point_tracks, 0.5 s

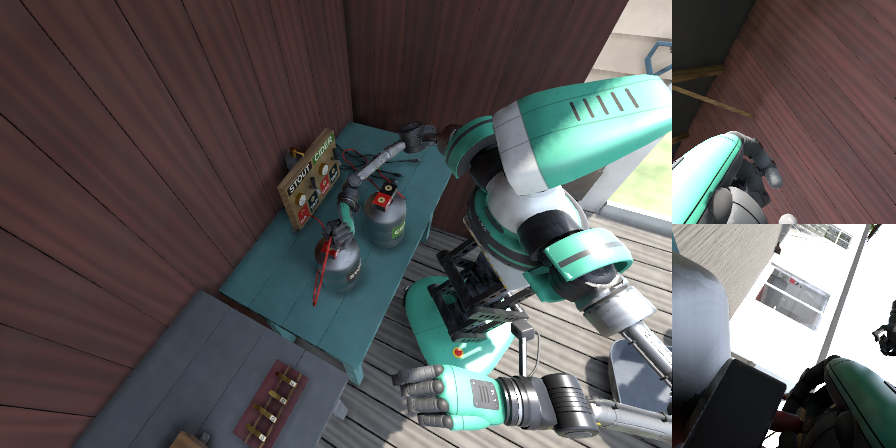R -29 64 1013, -75 65 -12, 59 58 -56, 1, tips 13 36 104, 19 59 108, 7 45 62, -10 43 56, -22 42 50. L 100 249 498, -75 33 57, 65 47 59, 14, tips 17 -27 106, 17 -68 107, 7 -44 74, -10 -40 66, -22 -39 59. Base. Camera 1898, -11 -57 -81
0: (354.3, 218.6, 1.027)
1: (323.8, 241.4, 1.019)
2: (327.7, 245.6, 1.007)
3: (0.013, 0.036, 0.104)
4: (0.019, 0.059, 0.108)
5: (0.007, 0.045, 0.062)
6: (-0.010, 0.043, 0.056)
7: (-0.022, 0.042, 0.050)
10: (478.4, 380.6, 0.430)
11: (405.8, 386.9, 0.508)
12: (393.9, 382.9, 0.488)
13: (0.017, -0.027, 0.106)
14: (0.017, -0.068, 0.107)
15: (0.007, -0.044, 0.074)
16: (-0.010, -0.040, 0.066)
17: (-0.022, -0.039, 0.059)
base: (0.000, 0.000, 0.000)

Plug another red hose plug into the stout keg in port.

0: (352.9, 216.9, 1.023)
1: (322.5, 240.0, 1.015)
2: (326.2, 244.0, 1.004)
3: (0.020, 0.056, 0.092)
4: (0.023, 0.034, 0.091)
10: (475.5, 379.4, 0.431)
11: (403.7, 386.0, 0.510)
12: (391.7, 381.9, 0.490)
13: (0.017, -0.026, 0.106)
15: (0.006, -0.044, 0.074)
16: (-0.010, -0.041, 0.066)
17: (-0.021, -0.039, 0.059)
